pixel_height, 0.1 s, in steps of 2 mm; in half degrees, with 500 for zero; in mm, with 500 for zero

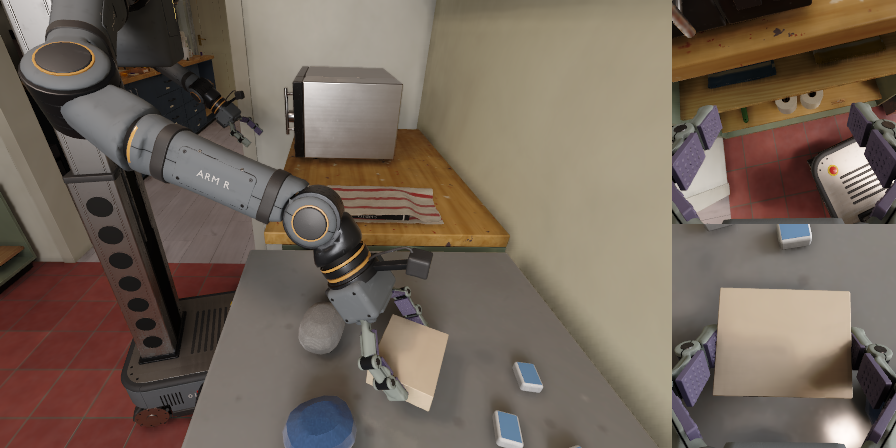R 109 372 275, 56 78 -27, -44 0 -90, 100. L -276 357 1156, 73 68 -8, -17 7 -98, 106. Camera 1273, 1 52 85, 100 -3 0

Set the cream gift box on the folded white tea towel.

R406329458499499502495 L255138458500500500500
